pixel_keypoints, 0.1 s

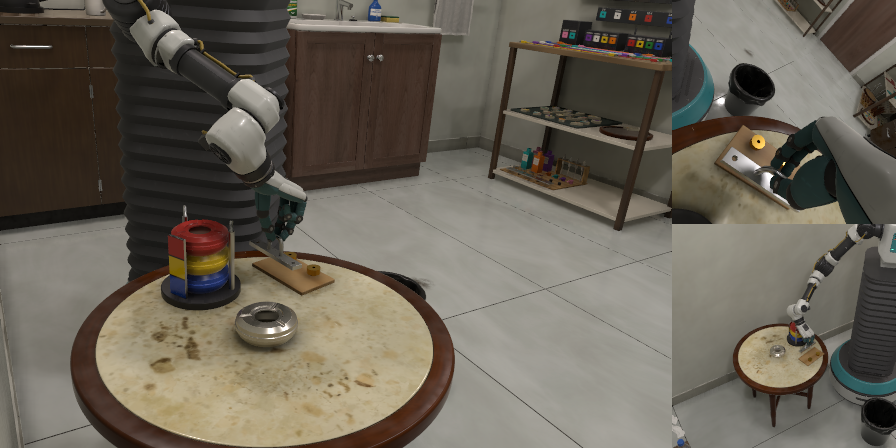R -110 17 1072, -7 92 38, 70 -23 68, 4, tips 15 37 124, 24 56 126, 6 56 126, -10 40 61, -21 39 55. Base. Camera 1030, 6 -92 -38

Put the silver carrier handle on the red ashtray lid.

R424382472419481474426477472t500509497i499496499m500495498r500500497l500500498 B500500500
